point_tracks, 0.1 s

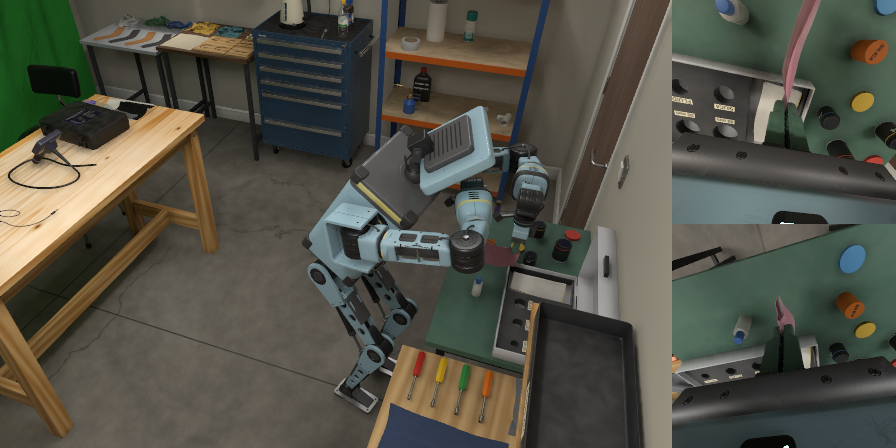R 474 51 1857, 16 80 58, 36 -59 72, 2. L 606 86 1814, 0 77 64, 37 -59 72, 2. Base. Camera 2192, 0 -77 -63
0: (471.4, 209.4, 1.788)
1: (471.4, 239.6, 1.849)
2: (472.6, 235.7, 1.865)
10: (522.2, 221.0, 1.738)
11: (514.6, 246.4, 1.823)
12: (513.8, 250.5, 1.806)
base: (0.000, 0.000, 0.000)

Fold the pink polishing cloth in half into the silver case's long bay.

0: (471.3, 209.2, 1.789)
1: (471.3, 239.3, 1.851)
2: (472.4, 235.7, 1.865)
10: (522.0, 220.8, 1.739)
11: (514.4, 246.5, 1.822)
12: (513.7, 250.1, 1.808)
base: (0.000, -0.004, 0.000)
